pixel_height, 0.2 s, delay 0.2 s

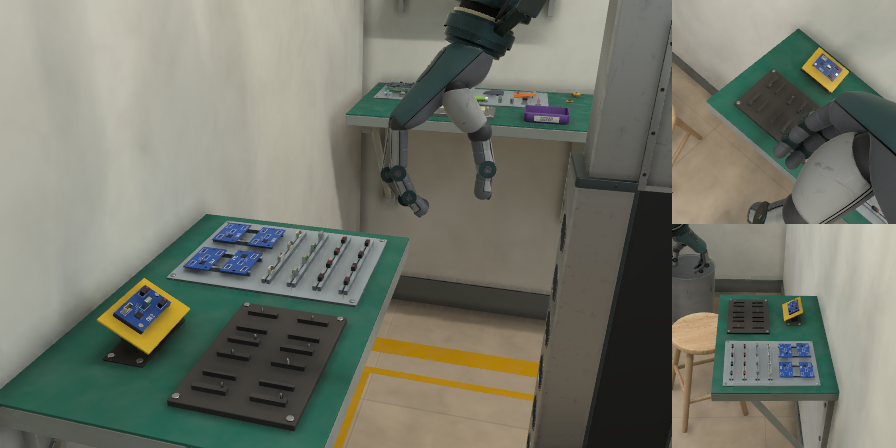R 109 224 567, 27 93 -26, -94 31 12, 45, tips 15 17 124, 21 77 126, 4 76 125. Base. Camera 427, 0 41 91, 100 0 0

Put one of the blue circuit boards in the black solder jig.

R356143234494558481487t500510499i500492499m500496500 B500500500
